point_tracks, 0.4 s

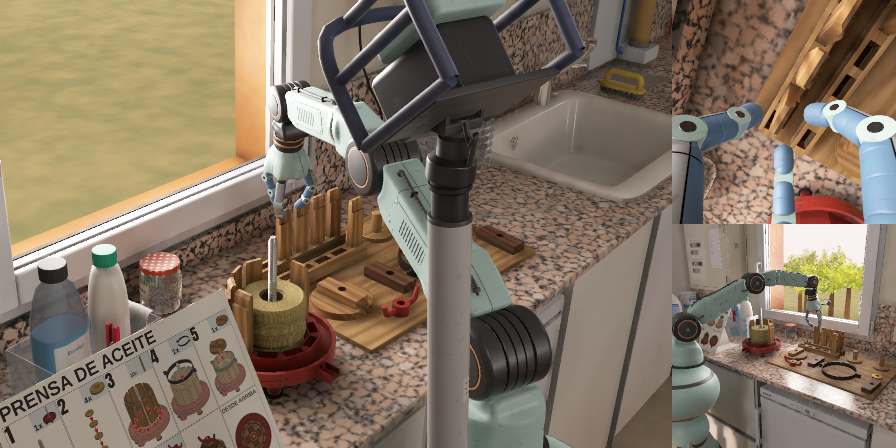R -106 -40 2046, -8 78 62, 72 47 -51, 40, tips 0 -28 146, 24 14 146, -24 14 146. Base. Camera 1060, 4 -89 -45
0: (286.8, 156.5, 1.972)
1: (274.3, 197.4, 2.061)
2: (294.1, 210.6, 2.031)
3: (0.000, -0.028, 0.146)
4: (0.024, 0.014, 0.146)
5: (-0.024, 0.014, 0.146)
base: (0.000, 0.000, 0.000)

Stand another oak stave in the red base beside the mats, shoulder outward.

0: (286.1, 168.0, 1.983)
1: (273.9, 208.2, 2.072)
2: (293.8, 221.4, 2.042)
